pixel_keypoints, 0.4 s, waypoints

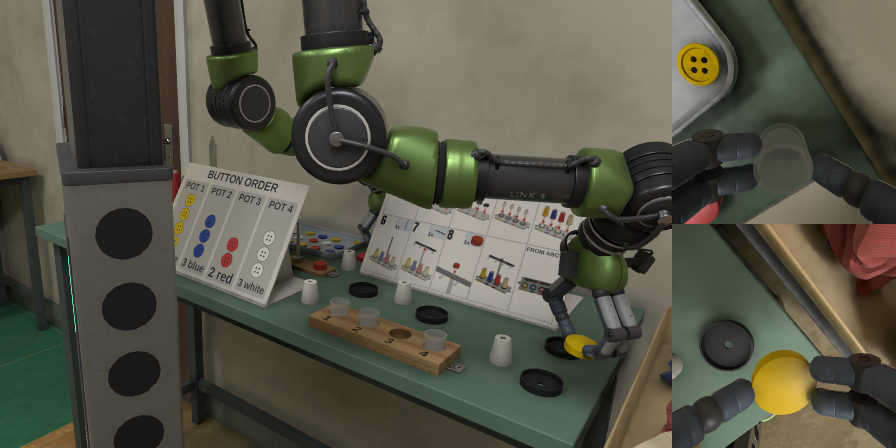R 319 161 709, -2 97 23, 31 23 -92, 33, tips 0 -26 129, 12 24 131, -12 24 130. L 123 51 1350, 1 96 29, 98 -7 20, 29, tips 0 24 129, 12 -22 131, -12 -22 131. Base. Camera 429, 3 -96 -27

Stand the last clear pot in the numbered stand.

R755551500732674490754693510t500506498i500496498m500495498 L538446486544517485532518487t500494497i500504498m500503498 B500500500
